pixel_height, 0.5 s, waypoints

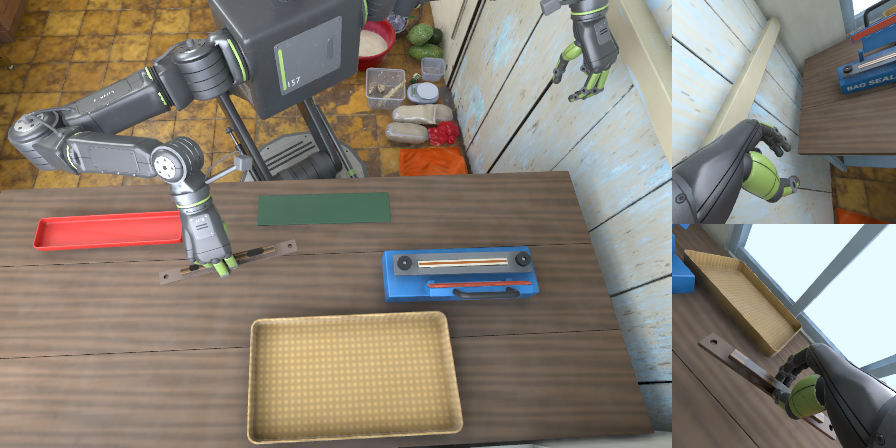R -203 749 254, 2 100 -6, 31 -7 -95, 8, tips 16 36 123, 23 60 125, 6 59 124, -11 43 56, -22 41 51. L 499 644 605, 0 100 0, -55 0 84, 37, tips 15 -21 125, 24 -73 126, 6 -72 125, -10 -40 66, -22 -39 59. Base. Camera 869, 1 92 40, 100 -1 0

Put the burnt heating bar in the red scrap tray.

R167263117500492500492t501524489i499487495m499488494r500500500l500500500 L567085225500500500501t500500500i500500500r500500500l500499501 B500500500
